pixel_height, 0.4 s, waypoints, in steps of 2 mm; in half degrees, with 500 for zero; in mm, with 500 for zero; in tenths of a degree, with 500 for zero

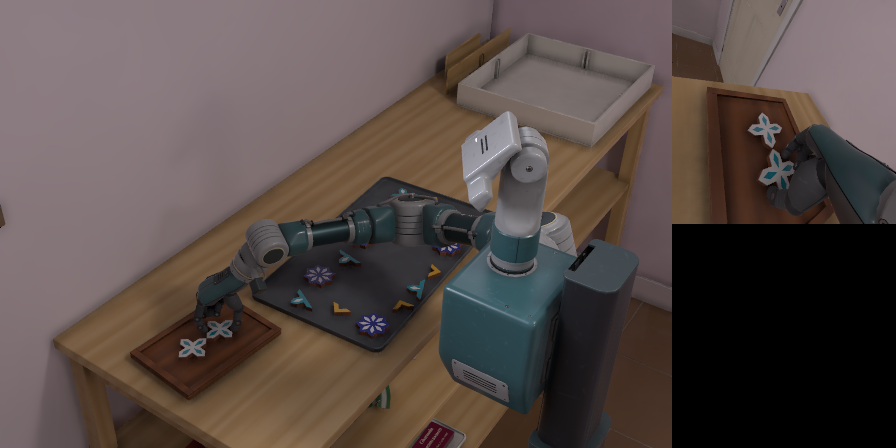R -240 1222 1372, -1 100 -1, -100 -1 -8, 29, tips 16 16 124, 15 76 125, 7 44 71, -10 40 62, -21 39 55. Base. Camera 2091, 0 58 82, 100 0 0

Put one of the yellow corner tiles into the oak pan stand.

R221319443500500500499t500501500i500500500m500500503r500499503l500500504
